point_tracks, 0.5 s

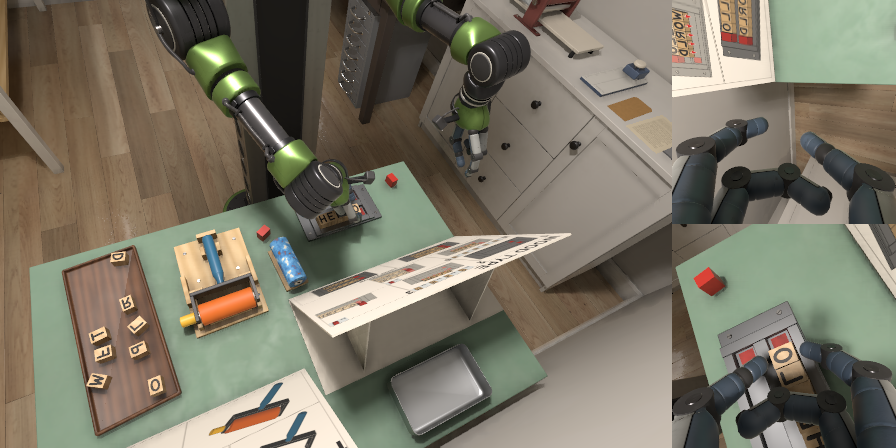R 36 -40 826, 35 36 86, 8 91 -41, 8, tips 0 -24 145, 12 23 147, -12 -22 98. L 287 -130 794, 14 82 55, -27 -50 82, 8, tips 0 24 146, 12 -23 147, -12 21 97. Base. Camera 719, 12 -52 -85
0: (331.9, 181.2, 0.722)
1: (350.4, 199.9, 0.832)
2: (351.5, 210.7, 0.821)
3: (0.000, -0.024, 0.145)
4: (0.012, 0.023, 0.147)
5: (-0.012, -0.022, 0.098)
10: (469.5, 109.2, 0.728)
11: (462.7, 161.4, 0.805)
12: (469.9, 166.1, 0.782)
13: (0.000, 0.024, 0.146)
14: (0.012, -0.023, 0.147)
15: (-0.012, 0.021, 0.097)
base: (0.000, 0.000, 0.000)

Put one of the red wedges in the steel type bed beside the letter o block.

0: (297.4, 161.1, 0.646)
1: (326.7, 195.7, 0.741)
2: (328.3, 205.4, 0.723)
10: (434.7, 109.5, 0.697)
11: (431.7, 165.2, 0.770)
12: (428.1, 170.1, 0.749)
13: (0.000, 0.025, 0.146)
